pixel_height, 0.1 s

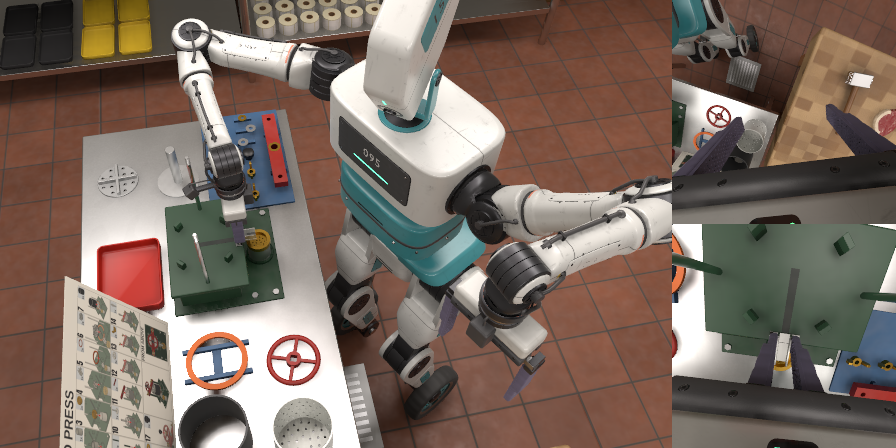R -211 1308 890, 0 100 0, -21 0 98, 21. L 234 971 427, 0 100 0, 64 0 -77, 128. Base. Camera 1409, 1 82 57, 100 -1 0

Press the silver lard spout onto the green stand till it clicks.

R238236085500500500492 L476358439500500500500 B500500500
